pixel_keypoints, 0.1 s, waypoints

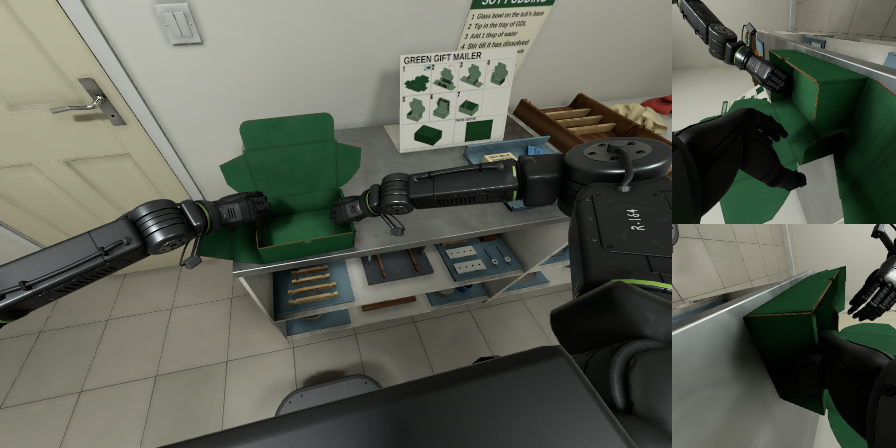R 32 -18 661, -2 4 100, -97 25 -3, 8, tips 10 37 104, 17 58 104, 3 58 104, -10 58 102, -23 59 92. L -208 -29 567, -16 -16 97, -98 18 -13, 55, tips 13 -8 106, 18 -74 106, 4 -77 105, -10 -78 102, -24 -79 90. Base. Head -12 52. Camera 534, 0 -62 -79

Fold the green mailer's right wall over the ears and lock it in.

R514483508513488506506490506t501503498i499503500m500500501r500501500l500503500 L379474452381484466418474466t500498500i500504500m500503500r500500500l500500500 B500500500
